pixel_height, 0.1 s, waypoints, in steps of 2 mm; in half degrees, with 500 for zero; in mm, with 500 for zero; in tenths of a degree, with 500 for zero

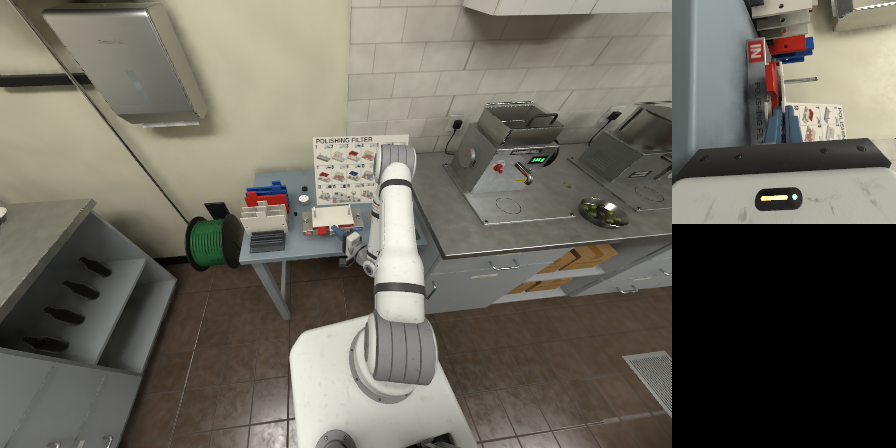R -7 713 563, -66 3 75, 0 -100 4, 3. Base. Camera 1620, 0 77 64, 100 0 0

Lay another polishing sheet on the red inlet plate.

R333228453500500500513 B500500500
